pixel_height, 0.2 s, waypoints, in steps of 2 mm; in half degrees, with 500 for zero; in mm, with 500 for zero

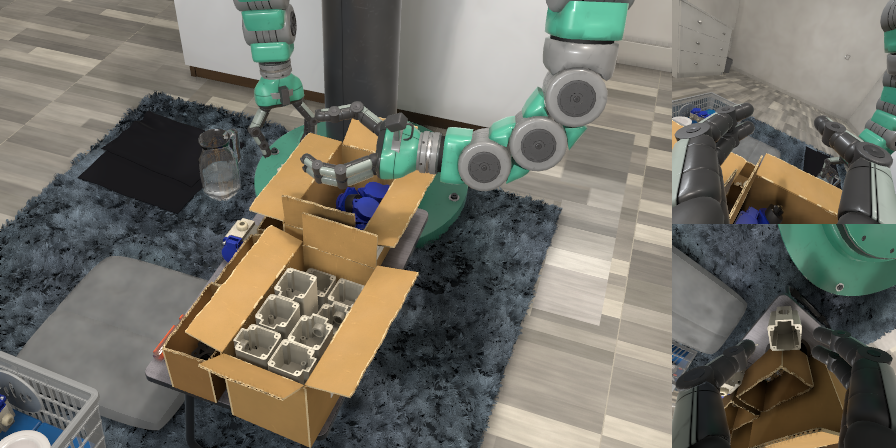R -114 877 1184, 7 98 -19, 93 0 37, 63, tips 0 -41 145, 12 39 146, -12 39 146. L -37 645 882, -98 0 21, 20 -34 92, 67, tips 0 43 145, 12 -41 147, -12 -41 146. Camera 1236, -1 68 74, 100 2 0

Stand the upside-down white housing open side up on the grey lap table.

R283133191500500500501t500500500i500500500m500500500 L318139296499500499501t500501500i500499500m500500500
